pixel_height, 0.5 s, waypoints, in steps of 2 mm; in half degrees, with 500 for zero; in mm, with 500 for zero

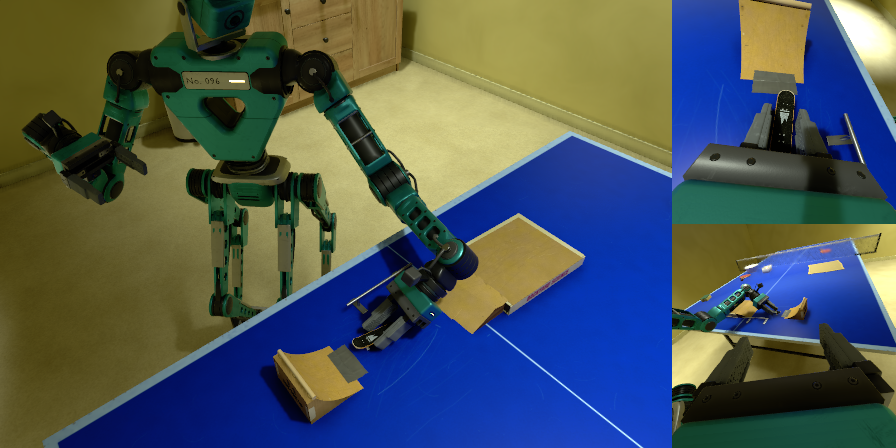R -442 515 736, 82 26 -50, -52 1 -85, 94. L 37 758 542, -74 57 -36, -44 0 90, 35. Camera 1540, -3 66 75, 100 5 0

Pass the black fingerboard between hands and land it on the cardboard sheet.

L375329397500500500489
